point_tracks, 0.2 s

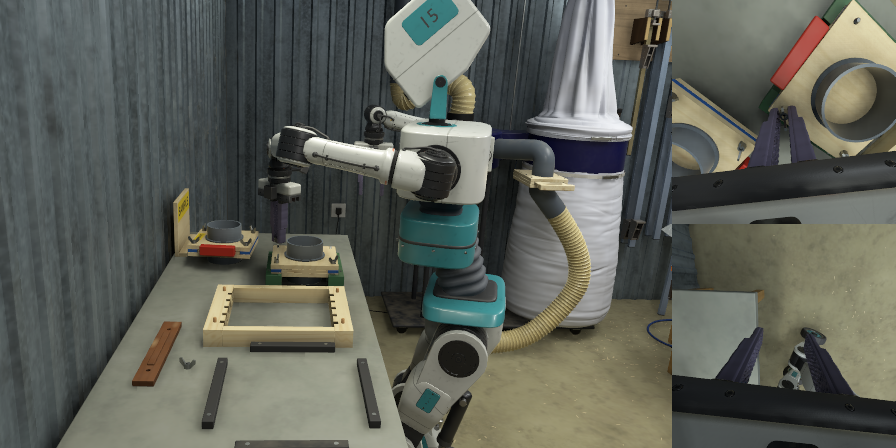R 119 -110 2043, -4 96 27, 100 5 -4, 60. L -165 40 1728, -4 96 27, 75 21 -63, 13. Base. Camera 608, 4 -96 -27
0: (372.0, 155.5, 2.011)
1: (358.4, 190.0, 2.044)
2: (381.8, 191.0, 2.041)
10: (278.2, 196.3, 1.696)
11: (281.7, 238.2, 1.718)
12: (273.8, 235.7, 1.739)
base: (0.000, 0.000, 0.000)

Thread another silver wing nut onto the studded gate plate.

0: (372.0, 155.5, 2.011)
1: (358.4, 190.0, 2.044)
2: (381.9, 191.1, 2.041)
10: (277.8, 197.9, 1.697)
11: (279.8, 239.3, 1.723)
12: (274.9, 237.7, 1.735)
